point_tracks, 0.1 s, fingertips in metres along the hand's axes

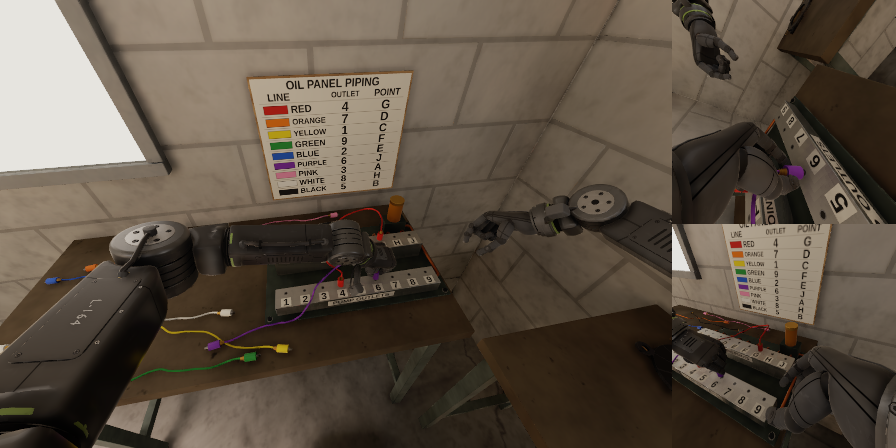R 307 45 540, -57 74 36, -28 -58 76, 17, tips 13 19 104, 13 60 105, 5 36 62, -8 34 56, -18 33 50. L 101 122 610, -6 53 85, -97 17 -17, 4, tips 12 -27 105, 13 -51 106, 6 -37 57, -9 -35 50, -18 -33 46. Base. Head 0 42. Camera 572, 0 -74 -67
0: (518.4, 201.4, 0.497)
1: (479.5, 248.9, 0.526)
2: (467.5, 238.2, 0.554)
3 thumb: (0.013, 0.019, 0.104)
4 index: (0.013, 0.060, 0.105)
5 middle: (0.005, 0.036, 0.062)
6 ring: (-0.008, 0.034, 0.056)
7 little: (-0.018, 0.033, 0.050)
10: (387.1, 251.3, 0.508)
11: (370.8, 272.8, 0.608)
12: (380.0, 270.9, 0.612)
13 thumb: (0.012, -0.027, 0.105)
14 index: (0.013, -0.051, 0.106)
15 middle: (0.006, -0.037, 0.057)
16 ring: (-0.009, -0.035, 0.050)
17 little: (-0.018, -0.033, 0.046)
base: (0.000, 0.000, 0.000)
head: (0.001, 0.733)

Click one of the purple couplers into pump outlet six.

0: (518.5, 201.5, 0.497)
1: (479.4, 248.9, 0.526)
2: (467.5, 238.2, 0.554)
4 index: (0.013, 0.059, 0.105)
5 middle: (0.005, 0.036, 0.063)
6 ring: (-0.008, 0.034, 0.055)
10: (387.9, 251.4, 0.509)
11: (372.0, 273.1, 0.608)
12: (379.5, 271.6, 0.612)
13 thumb: (0.013, -0.039, 0.101)
14 index: (0.015, -0.039, 0.102)
15 middle: (0.006, -0.037, 0.056)
17 little: (-0.018, -0.034, 0.045)
